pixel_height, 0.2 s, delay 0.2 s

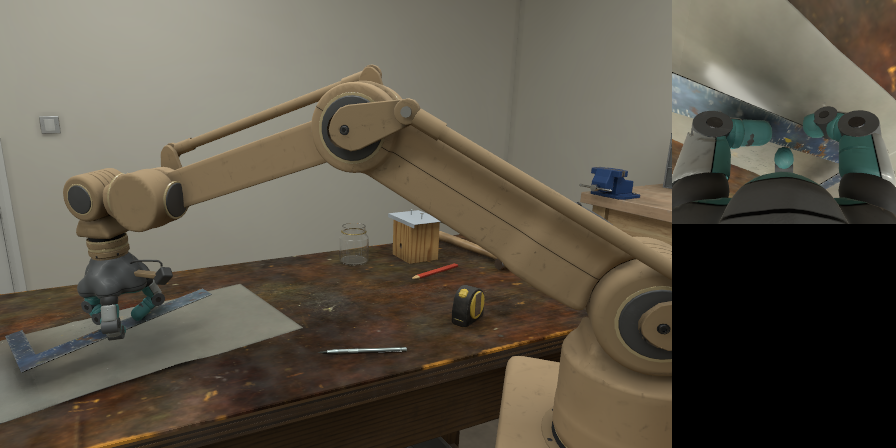R -353 356 737, 4 100 4, -76 6 -65, 40, tips 0 -24 105, 28 16 110, -29 17 111. Camera 413, 0 25 97, 100 1 0

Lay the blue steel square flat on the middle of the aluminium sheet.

R114345021500509501485t500500500i489494492m512494492
